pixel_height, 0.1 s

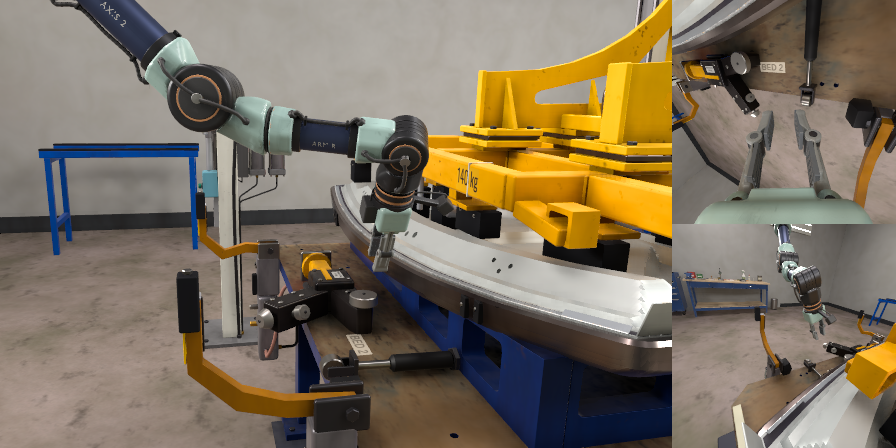R 80 283 965, -11 88 46, 17 47 -87, 27. Base. Camera 538, 0 23 97, 100 -2 0

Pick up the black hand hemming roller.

R377267234
